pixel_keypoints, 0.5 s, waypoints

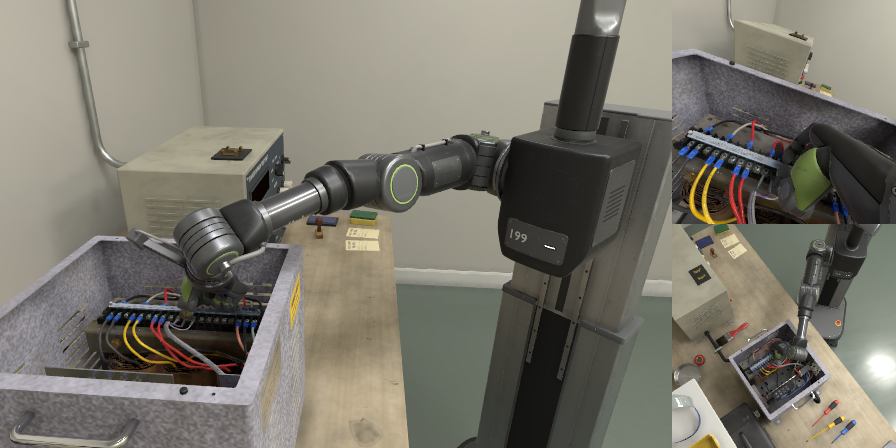R -223 139 738, -42 84 35, 22 -28 94, 2, tips 19 37 97, 22 60 96, 6 50 65, -12 47 58, -25 45 53. Camera 673, 1 -92 -39

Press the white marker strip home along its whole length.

R386550509357645512363637506t500505499i500497498m500500501r500500500l500500499
